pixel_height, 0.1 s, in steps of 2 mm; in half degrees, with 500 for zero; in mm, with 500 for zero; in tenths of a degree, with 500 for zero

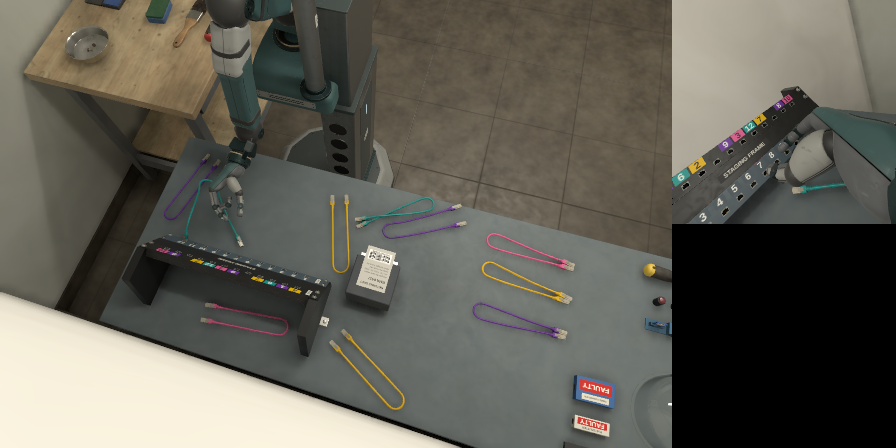R -337 1120 490, 30 35 -89, -95 2 -31, 12, tips 15 28 124, 15 66 125, 6 43 75. Base. Camera 2090, -5 93 38, 100 5 0

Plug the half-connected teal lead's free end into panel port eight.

R235220462500500500501t500500500i500500500m500500500 B500500500
